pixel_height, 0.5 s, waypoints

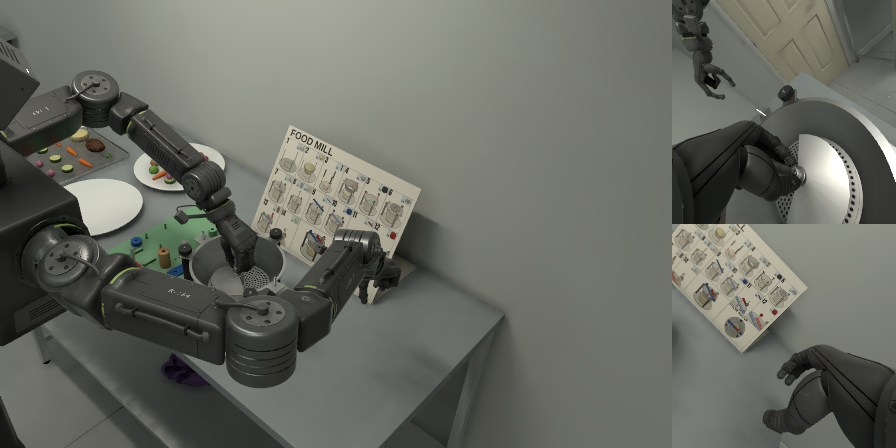R 115 851 906, 0 100 0, 59 0 81, 40, tips 13 13 104, 20 65 105, 5 66 105, -8 34 55, -18 33 50. L -167 915 1038, 0 100 4, -81 -3 59, 12, tips 13 -25 105, 20 -48 106, 5 -50 106, -8 -35 47, -18 -35 42. Base. Camera 1063, 3 60 80, 100 -5 0

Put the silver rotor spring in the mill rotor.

R371291212500500500501t500500500i500500500m500500500r500500500l500500500 L237266145500500500488t500495499i499503498m500503498r500500500l500500500 B500500500
